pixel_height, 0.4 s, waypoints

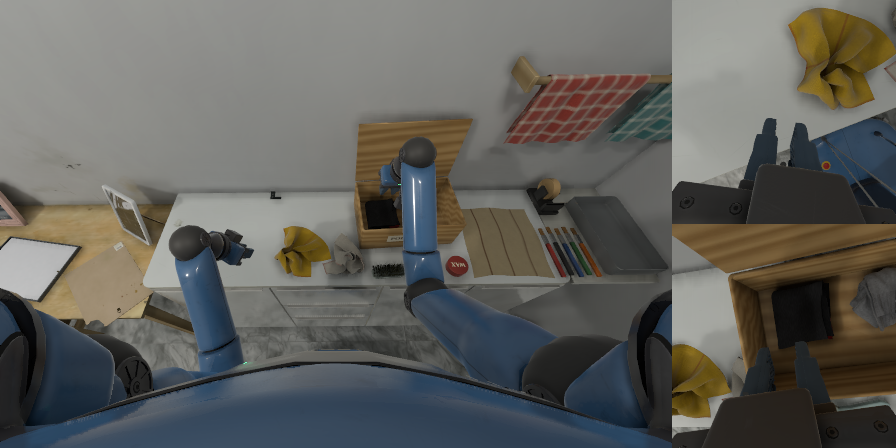R 154 609 506, -10 94 33, 99 8 8, 24. L -268 671 329, 16 92 37, 86 6 -51, 17. Base. Head 0 58. Camera 832, -1 85 53, 100 1 0

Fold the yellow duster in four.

R385188225500500499500 L243250159500500499500 B500582501
